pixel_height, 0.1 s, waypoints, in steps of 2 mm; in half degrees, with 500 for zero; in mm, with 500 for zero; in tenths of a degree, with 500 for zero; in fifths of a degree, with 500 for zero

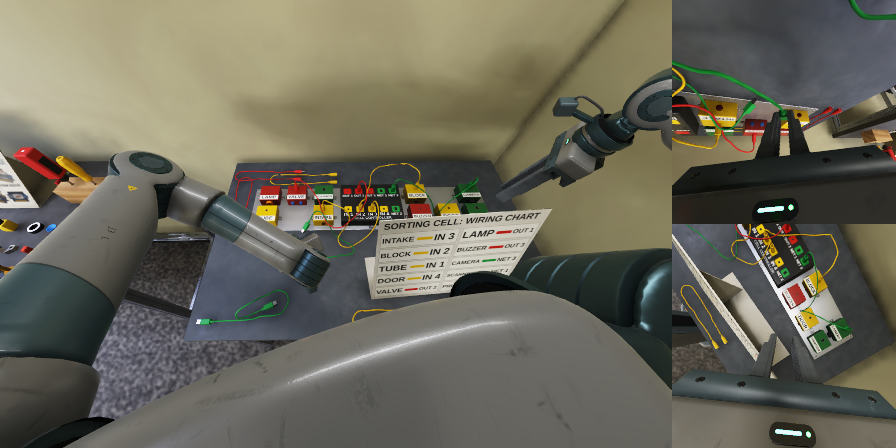R 418 428 355, -20 97 15, 61 1 79, 28. L -155 642 335, -38 69 62, -85 0 -52, 13. Base. Head -19 58. Camera 1523, 0 85 52, 100 0 0

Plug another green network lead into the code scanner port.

R505191547 L281235460485486489487 B500500500
